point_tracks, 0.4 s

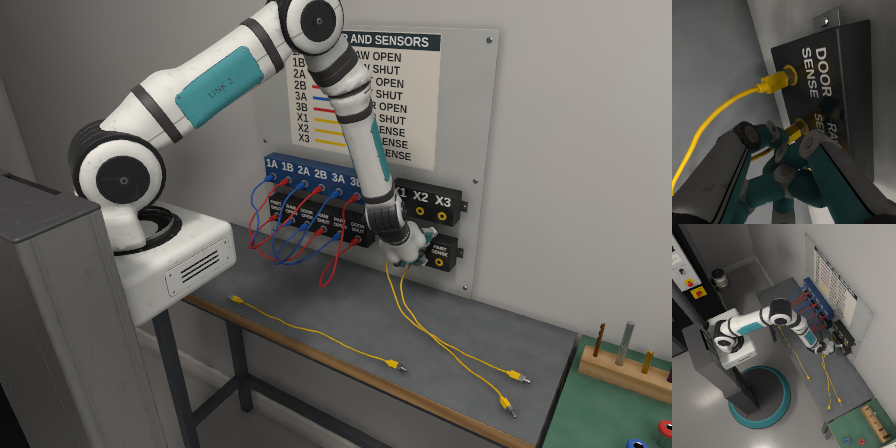R 183 83 1218, 34 41 85, 94 -9 -33, 14, tips 0 -6 143, -14 4 120, 15 22 108, -7 9 147, 20 7 92. Base. Camera 1646, -4 -89 -46
0: (399.2, 238.1, 1.117)
1: (403.5, 257.7, 1.224)
2: (417.4, 256.8, 1.213)
3: (0.000, -0.006, 0.143)
4: (-0.014, 0.004, 0.120)
5: (0.015, 0.022, 0.108)
6: (-0.007, 0.009, 0.147)
7: (0.020, 0.007, 0.092)
base: (0.000, 0.000, 0.000)

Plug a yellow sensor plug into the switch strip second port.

0: (399.4, 238.8, 1.116)
1: (404.2, 258.0, 1.223)
2: (417.8, 257.1, 1.212)
3: (0.000, 0.007, 0.134)
4: (-0.015, 0.005, 0.118)
5: (0.016, 0.022, 0.108)
6: (0.009, 0.001, 0.137)
7: (0.020, 0.007, 0.093)
base: (0.001, 0.000, 0.000)
